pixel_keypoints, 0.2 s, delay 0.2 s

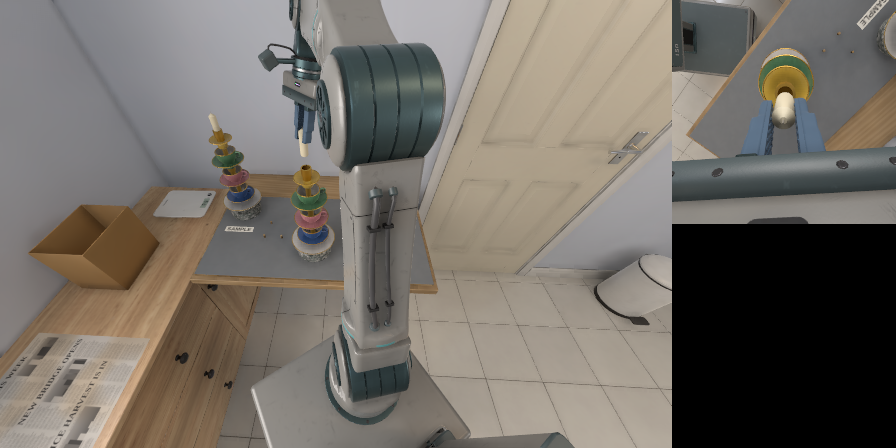R -77 -206 571, -16 76 63, -68 -55 49, 19. Base. Head -31 48. Camera 1554, 0 -67 -74

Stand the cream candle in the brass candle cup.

R472289515471377517463369510 B500500500 E501500
